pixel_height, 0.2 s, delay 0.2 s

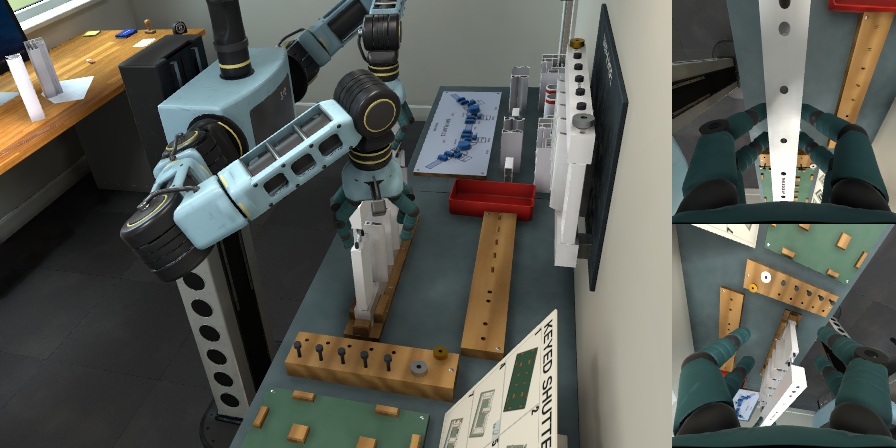R 6 516 748, -1 99 17, -100 0 -7, 69, tips 19 -43 131, 19 43 131, -19 43 131, -19 -43 131. L 47 558 1130, -2 100 -2, 96 2 -29, 24, tips 18 20 129, 19 -20 130, -19 -20 130, -19 20 130. Base. Camera 834, -6 56 83, 99 10 0

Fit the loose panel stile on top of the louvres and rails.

R374227318500500500501t500499499i500500500m500500500r500500500 L386145260499500499485t500469484i500548463m500547464r500454466 B500500500
